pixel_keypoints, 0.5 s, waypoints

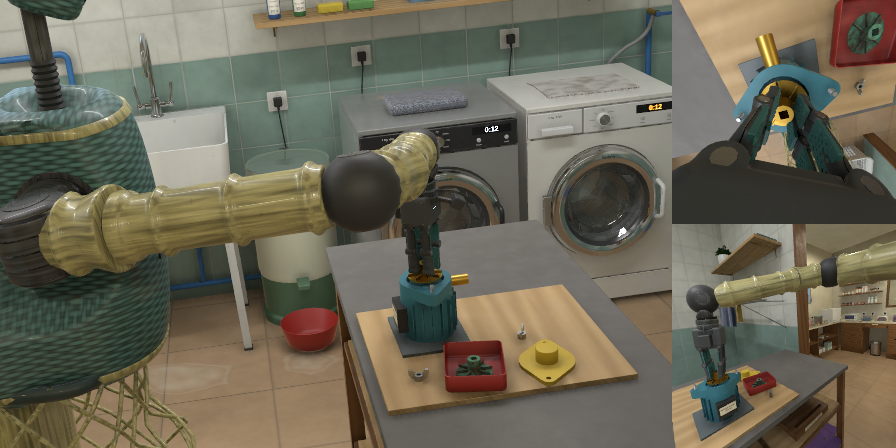R 174 75 1886, 9 93 36, -44 36 -82, 21. Camera 934, -9 -93 -36

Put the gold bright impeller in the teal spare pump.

R584480503589562498585568507
